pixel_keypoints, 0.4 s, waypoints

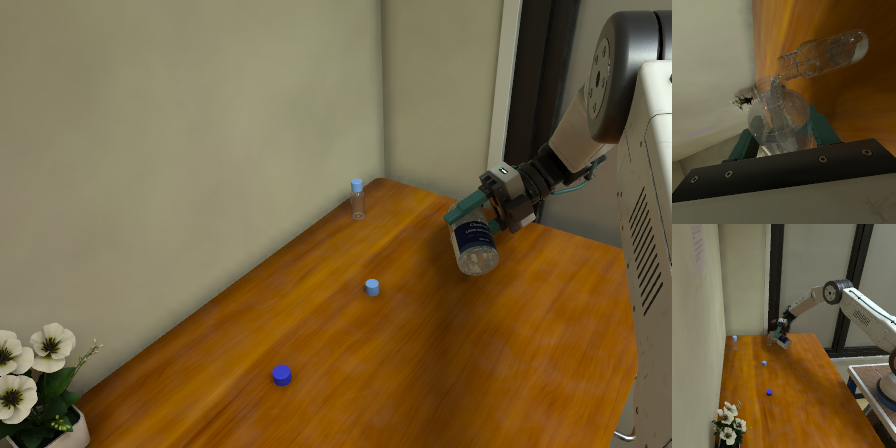R 206 11 860, -83 56 4, 47 65 59, 59. Camera 579, -7 -83 -56

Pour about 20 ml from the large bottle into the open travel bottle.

R681447498614486501629529498
